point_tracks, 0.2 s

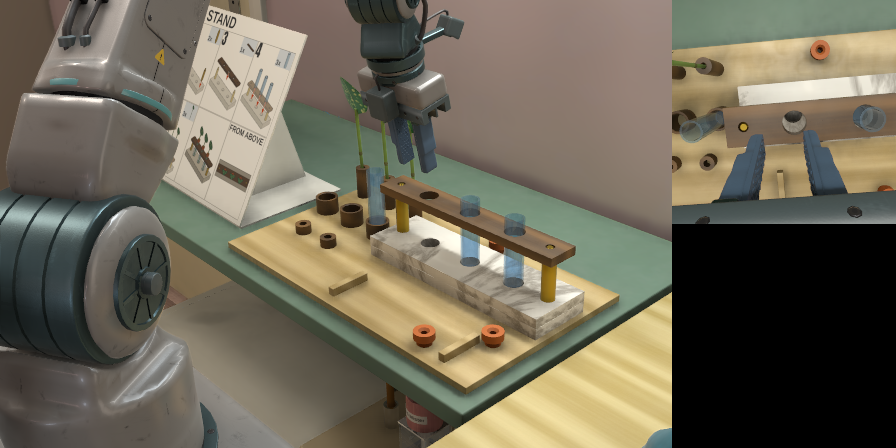R 102 -85 1166, 22 80 55, 63 32 -71, 31. Camera 624, -7 -89 -45
0: (398.0, 71.8, 1.099)
1: (401.9, 150.8, 1.184)
2: (429.6, 161.6, 1.148)

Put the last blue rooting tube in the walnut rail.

0: (368.5, 70.2, 1.145)
1: (374.2, 146.5, 1.230)
2: (400.0, 156.7, 1.193)
